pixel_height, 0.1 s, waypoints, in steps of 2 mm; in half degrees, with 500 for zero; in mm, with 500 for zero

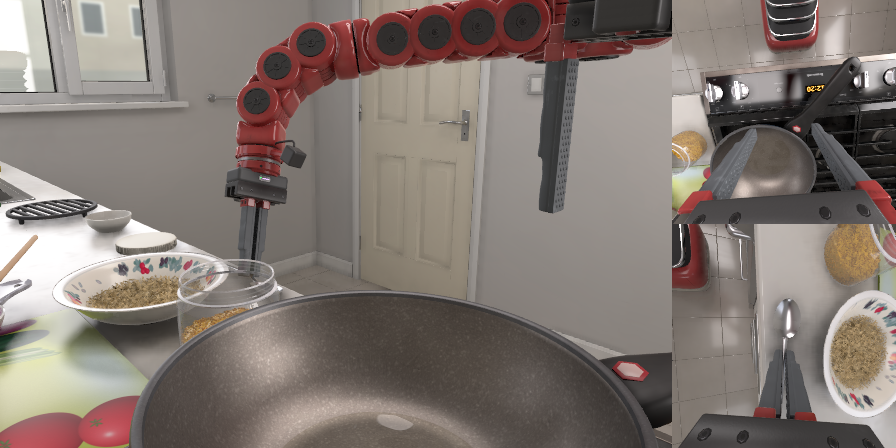R -126 243 678, -8 92 -38, -78 -29 -55, 5. L 179 70 307, 0 100 0, 68 0 -73, 80. Camera 1176, 0 26 97, 100 1 0

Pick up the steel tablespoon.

R246256476501499501495 L624203554500500500500
